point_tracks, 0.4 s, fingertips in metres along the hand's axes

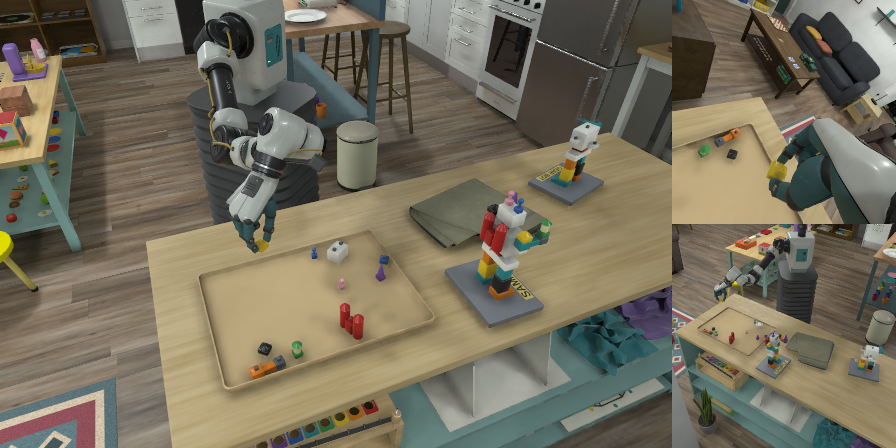R -151 36 920, 1 79 62, -59 50 -63, 10, tips 15 28 124, 16 61 126, 7 45 63, -10 43 56, -22 42 51. Base. Camera 833, -1 -79 -62
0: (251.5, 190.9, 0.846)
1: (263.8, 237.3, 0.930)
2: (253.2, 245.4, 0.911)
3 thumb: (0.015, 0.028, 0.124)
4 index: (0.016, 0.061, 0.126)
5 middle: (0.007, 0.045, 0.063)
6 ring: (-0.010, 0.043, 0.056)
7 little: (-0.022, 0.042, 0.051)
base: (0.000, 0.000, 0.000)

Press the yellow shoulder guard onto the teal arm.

0: (257.9, 159.4, 0.811)
1: (267.9, 211.6, 0.892)
2: (261.3, 217.1, 0.879)
3 thumb: (0.017, 0.042, 0.120)
4 index: (0.018, 0.047, 0.121)
5 middle: (0.007, 0.044, 0.063)
6 ring: (-0.010, 0.042, 0.056)
7 little: (-0.021, 0.041, 0.051)
